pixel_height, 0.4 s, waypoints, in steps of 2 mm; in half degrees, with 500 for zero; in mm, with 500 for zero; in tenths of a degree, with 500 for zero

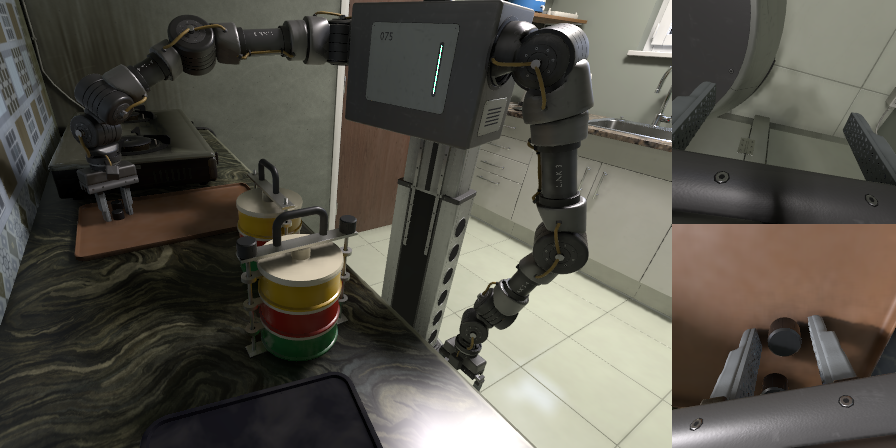R -523 418 794, 0 100 0, -61 0 -79, 42. L 396 864 693, -7 100 -6, 55 -2 -84, 110. Base. Camera 1287, 3 47 88, 100 -6 0

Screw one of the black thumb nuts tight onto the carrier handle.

R117212435500500500460 L453381212 B500500500
